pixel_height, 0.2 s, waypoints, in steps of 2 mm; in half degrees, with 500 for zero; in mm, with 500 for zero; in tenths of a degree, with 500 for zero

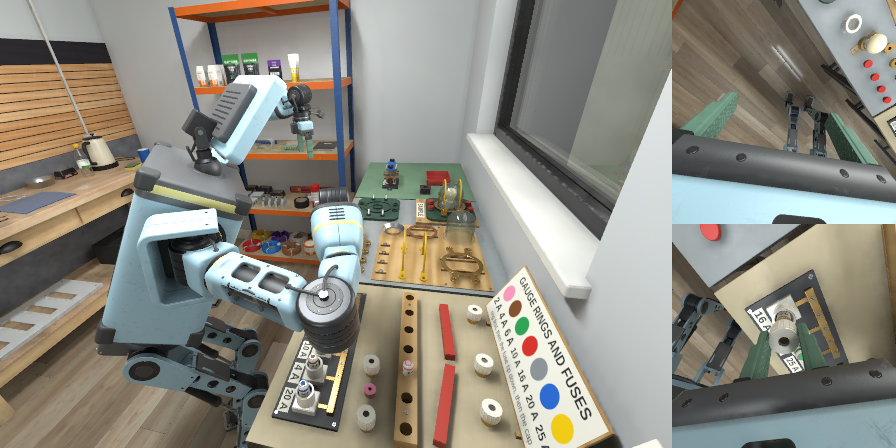R -22 505 672, 0 100 0, 88 0 -48, 33. L -137 304 1190, 0 100 0, 37 0 -93, 110. Base. Camera 1461, -3 47 88, 100 6 0

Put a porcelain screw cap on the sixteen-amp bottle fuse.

R338274472500497500467 L305151578 B500500500
